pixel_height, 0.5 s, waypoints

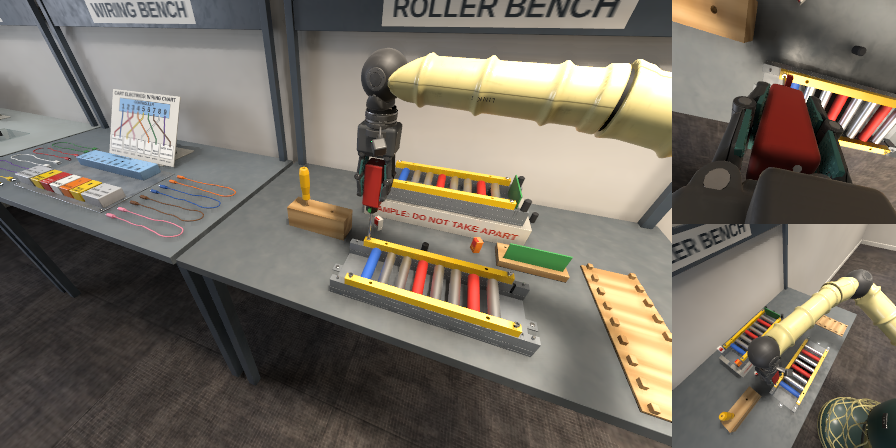R 89 318 557, 0 100 0, 91 0 -42, 42. Base. Camera 540, 0 61 80, 100 0 0

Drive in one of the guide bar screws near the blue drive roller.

R383178247501501500490 B500500500
